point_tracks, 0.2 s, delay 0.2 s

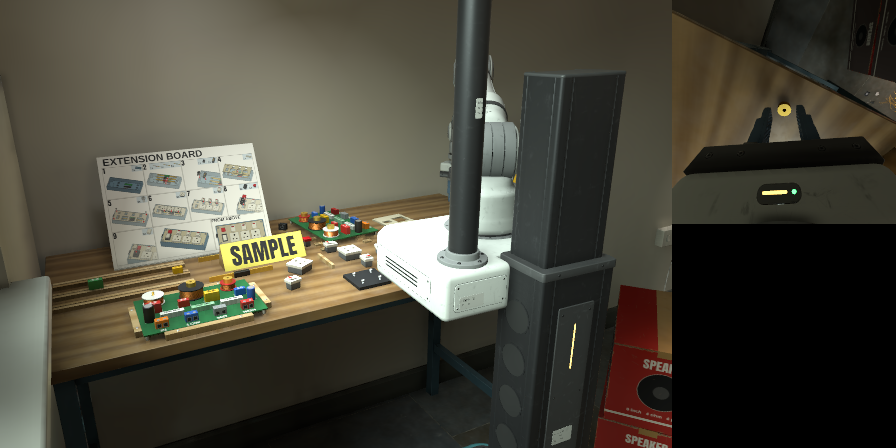R 405 -85 1879, 3 95 30, 83 15 -54, 35. Base. Camera 544, -2 -95 -31
0: (457.7, 162.3, 1.843)
1: (448.6, 196.7, 1.894)
2: (464.0, 198.7, 1.864)
base: (0.000, 0.000, 0.000)

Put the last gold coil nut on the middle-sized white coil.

0: (457.4, 166.3, 1.847)
1: (448.3, 200.5, 1.898)
2: (463.7, 202.6, 1.868)
